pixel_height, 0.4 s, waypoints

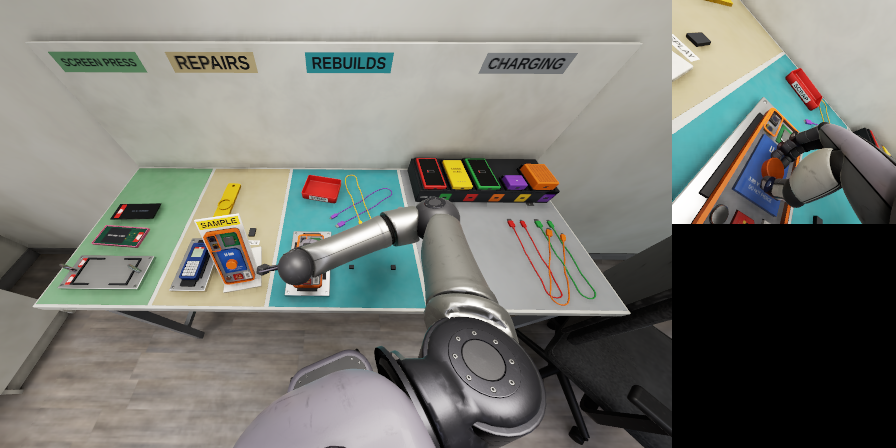R -80 585 285, -2 100 1, 17 -1 99, 19, tips 13 22 104, 20 53 105, 5 53 105, -9 36 47. Base. Head -21 55. Camera 627, 0 82 57, 100 0 0

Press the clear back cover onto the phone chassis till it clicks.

R308261030500500500486t501511497i498493498m500493497r500500500 B500500500
